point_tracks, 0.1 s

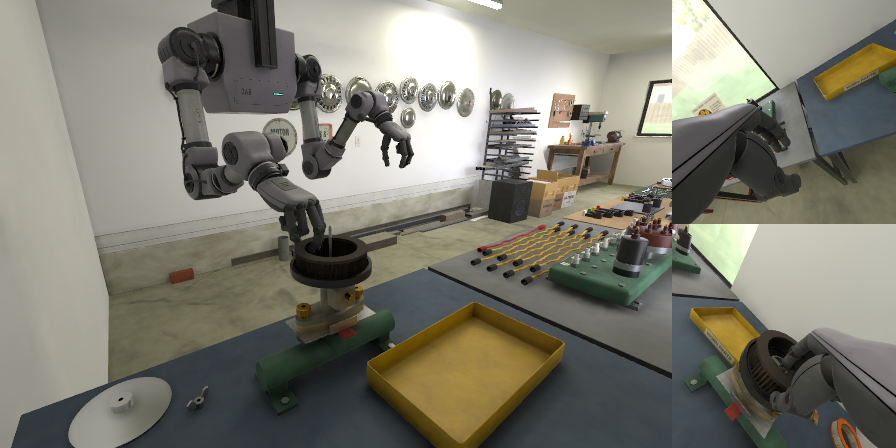R -54 38 611, 18 97 17, 79 -3 -62, 21, tips 15 27 124, 22 63 125, 5 64 125, -11 40 65, -27 38 59. L 197 -203 1066, 1 96 30, -75 -19 63, 41, tips 15 -19 124, 23 -75 126, 5 -75 125, -11 -40 66, -27 -38 59. Base. Camera 466, -1 -96 -30
0: (294.2, 180.8, 0.590)
1: (299.1, 242.9, 0.623)
2: (314.7, 243.0, 0.598)
3: (0.015, 0.027, 0.124)
4: (0.022, 0.063, 0.125)
5: (0.005, 0.064, 0.125)
6: (-0.011, 0.040, 0.065)
7: (-0.027, 0.038, 0.059)
10: (395.6, 124.7, 1.030)
11: (386.1, 161.6, 1.085)
12: (402.1, 162.9, 1.046)
13: (0.015, -0.019, 0.124)
14: (0.023, -0.075, 0.126)
15: (0.005, -0.075, 0.125)
16: (-0.011, -0.040, 0.066)
17: (-0.027, -0.038, 0.059)
base: (0.000, 0.000, 0.000)

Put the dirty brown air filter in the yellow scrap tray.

0: (294.2, 180.8, 0.590)
1: (300.6, 242.9, 0.620)
2: (313.0, 242.9, 0.601)
3: (0.015, 0.032, 0.124)
4: (0.022, 0.057, 0.125)
5: (0.005, 0.059, 0.125)
6: (-0.012, 0.040, 0.065)
17: (-0.027, -0.038, 0.060)
